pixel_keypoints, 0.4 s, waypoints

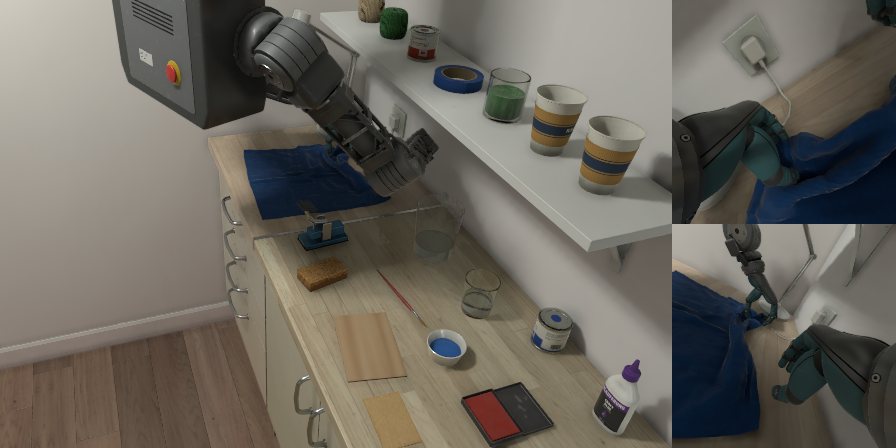R 160 -155 1790, -20 66 72, -9 -75 66, 30, tips 15 24 124, 21 69 125, 4 70 125, -12 70 122. L 15 -238 1987, -3 84 55, -92 20 -35, 46, tips 15 -14 124, 21 -74 125, 4 -77 125, -12 -74 122. Base. Camera 958, 6 -82 -57

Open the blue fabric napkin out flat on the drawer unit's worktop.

R563376500554432498551412502t500500500i500500500m500501500r500500500 L506342501494395500516389502t500499501i500495500m500491501r500495500 B500500500
